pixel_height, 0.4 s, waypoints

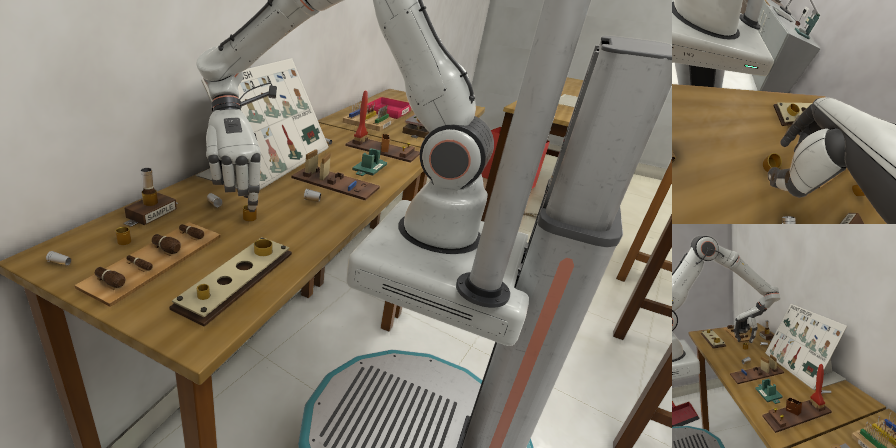R -162 477 944, 7 100 2, 31 -1 -95, 27, tips 21 32 176, 22 101 178, 9 61 105, -14 57 94, -31 56 84. Base. Camera 535, 4 49 87, 100 -8 0

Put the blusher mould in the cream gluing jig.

R248198052502501499499t500500500i500499500m500500500r500500500l500500500 B500500500
